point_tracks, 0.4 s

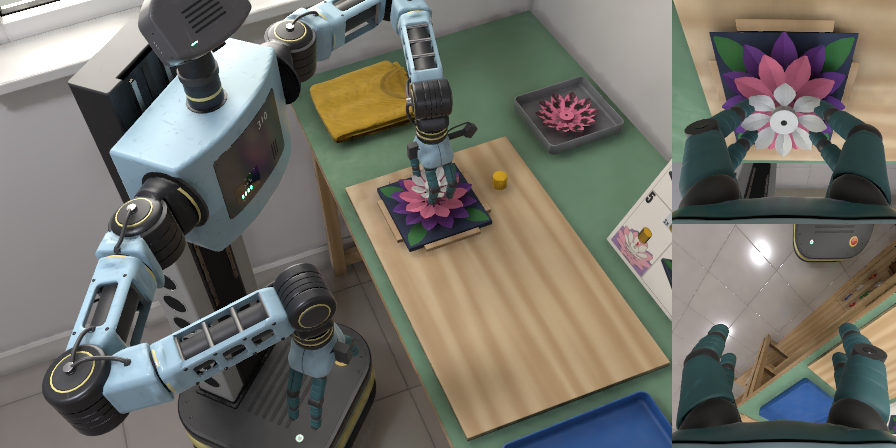R -18 237 1191, 10 64 76, 43 -72 55, 112, tips 19 -66 131, 19 66 131, -19 66 131, -19 -66 131. L 195 -82 1579, 11 64 76, 32 70 -64, 59, tips 19 38 131, 19 -37 132, -19 -38 131, -19 37 131. Base. Camera 1250, -10 -64 -76
0: (313.5, 337.0, 1.100)
1: (303.5, 416.2, 1.155)
2: (342.0, 344.5, 1.227)
3: (0.019, -0.066, 0.131)
4: (0.019, 0.066, 0.131)
5: (-0.019, 0.066, 0.131)
6: (-0.019, -0.066, 0.131)
10: (431.0, 138.6, 1.488)
11: (439.9, 195.2, 1.554)
12: (424.1, 169.2, 1.604)
13: (0.019, 0.038, 0.131)
14: (0.019, -0.037, 0.132)
15: (-0.019, -0.038, 0.131)
16: (-0.019, 0.037, 0.131)
base: (0.000, 0.000, 0.000)

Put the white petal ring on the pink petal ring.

0: (313.6, 337.1, 1.100)
1: (303.6, 416.2, 1.155)
2: (342.2, 344.5, 1.227)
10: (431.0, 147.0, 1.505)
11: (438.1, 200.2, 1.575)
12: (425.7, 178.9, 1.616)
13: (0.019, 0.032, 0.131)
14: (0.019, -0.026, 0.130)
15: (-0.019, -0.027, 0.130)
16: (-0.019, 0.026, 0.130)
